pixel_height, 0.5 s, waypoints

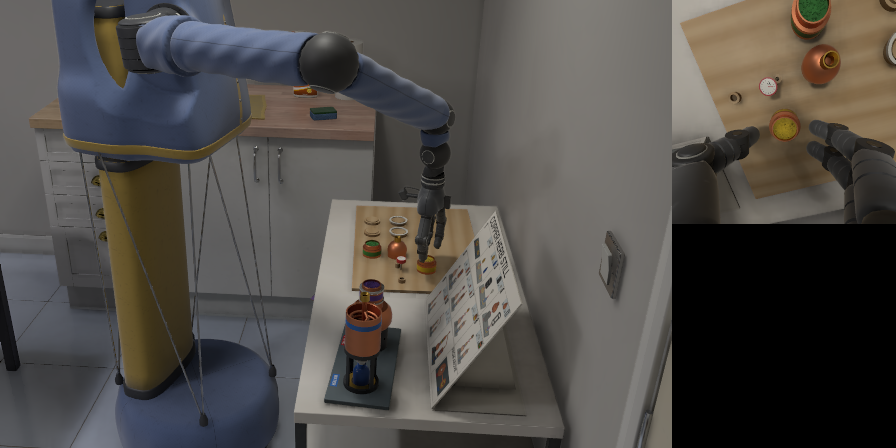R 258 915 1772, 0 100 0, 38 0 93, 63, tips 0 -44 176, 15 42 178, -15 42 178. Base. Camera 994, 1 43 90, 100 -2 0

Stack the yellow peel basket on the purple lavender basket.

R425260037500500500501t500500500i500501500m500500500 B500500500
